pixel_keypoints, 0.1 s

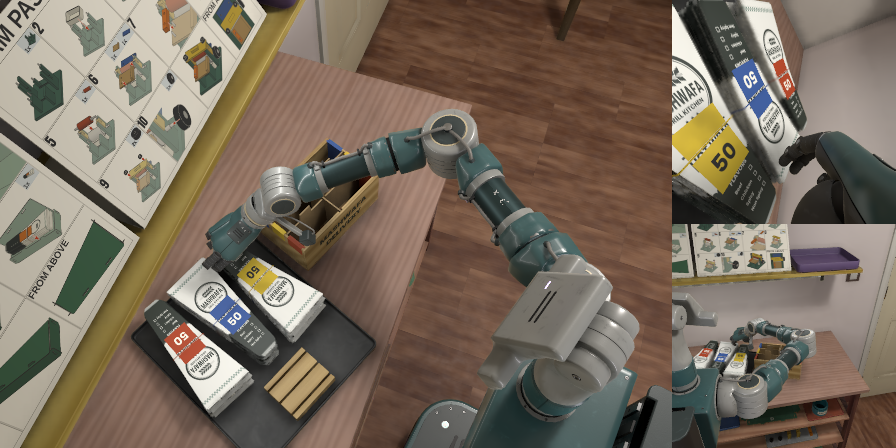R -225 49 1343, -35 13 93, -63 71 -33, 74, tips 15 2 124, 24 91 125, 6 91 125, -10 41 66, -21 39 60. Base. Camera 1317, -4 -45 -89

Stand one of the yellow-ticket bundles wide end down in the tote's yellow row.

R404526502406512501378556503t500500500i500500500m500500500r500500500l500500500 B500500500
